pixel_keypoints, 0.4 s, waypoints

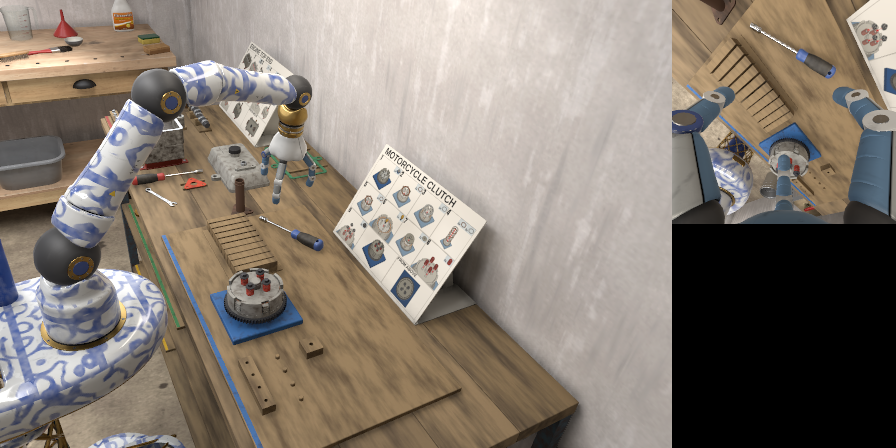R -132 -102 1380, -17 77 62, 75 51 -43, 120, tips 0 -68 146, 59 34 146, -59 34 147. Base. Camera 919, 7 -83 -56

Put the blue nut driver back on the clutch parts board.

done
